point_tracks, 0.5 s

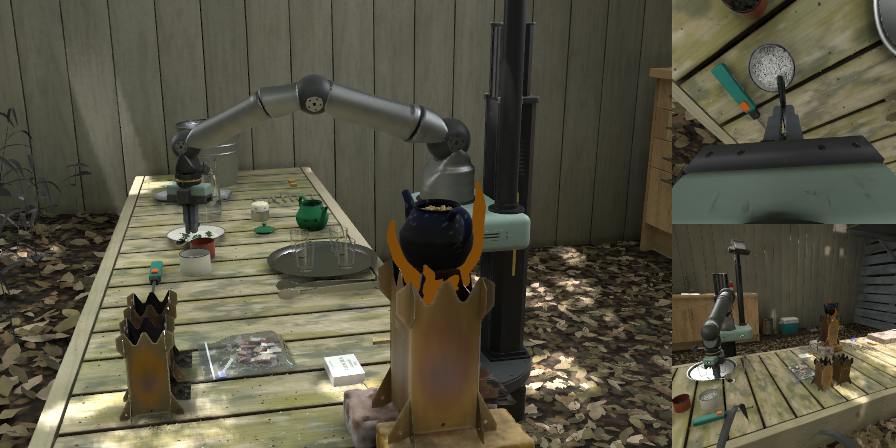R -386 11 1943, 1 97 25, 97 5 -22, 6. Base. Camera 679, -2 -96 -28
0: (187.8, 183.2, 1.913)
1: (186.1, 227.0, 1.946)
2: (195.1, 227.5, 1.940)
base: (0.000, 0.000, 0.000)

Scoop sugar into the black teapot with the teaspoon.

0: (186.5, 174.9, 1.936)
1: (190.2, 212.4, 2.005)
2: (197.4, 212.4, 2.003)
